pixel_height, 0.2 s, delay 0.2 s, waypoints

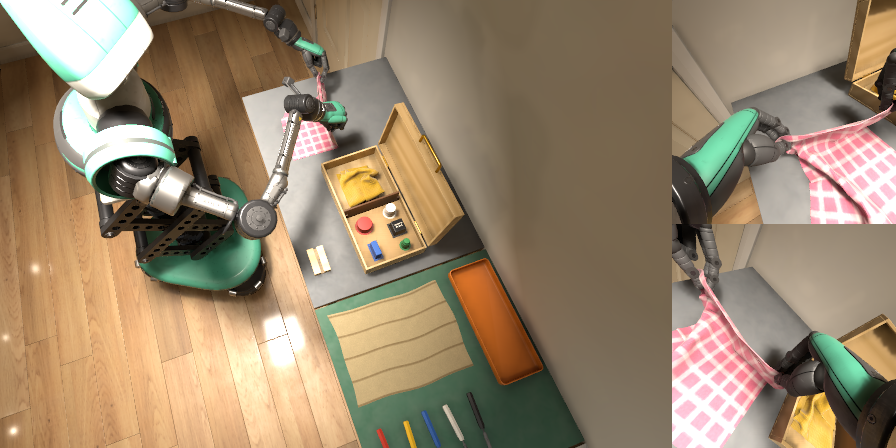R -9 1126 784, 1 100 -1, 86 0 52, 0, tips 16 39 124, 24 48 125, 6 45 124, -10 43 56, -22 42 51. L -59 1144 985, 9 86 -50, -98 1 -18, 0, tips 18 -54 122, 25 -63 125, 7 -56 123, -10 -43 56, -22 -42 51. Base. Camera 1230, 0 93 38, 100 0 0

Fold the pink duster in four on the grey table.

R340125095499500499500t504535482i494484492m498485490r500500500l501499501 L322077082499501499500t502474484i496518494m498511494r500500501l501501501 B500501500
